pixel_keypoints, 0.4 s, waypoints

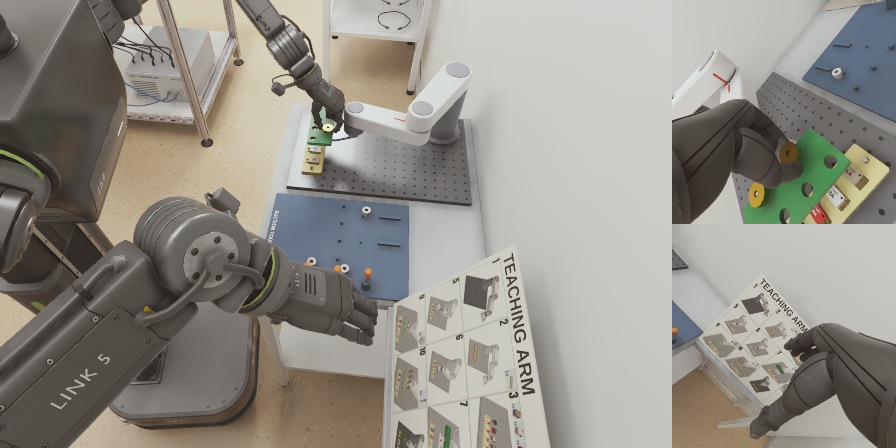R -17 104 477, -2 57 82, 100 -3 5, 81, tips 13 -10 103, 18 89 104, 3 90 105, -11 90 102, -24 88 86. L -18 -227 994, -4 56 83, -95 -28 15, 11, tips 14 -22 104, 13 -56 105, 6 -36 55, -9 -34 49, -18 -35 44. Base. Camera 807, 2 -57 -82

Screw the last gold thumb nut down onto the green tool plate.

R483557501t500500500 L493290501484358493499351508t499500500i500498500m500500501r500500500l500500501 B500500500
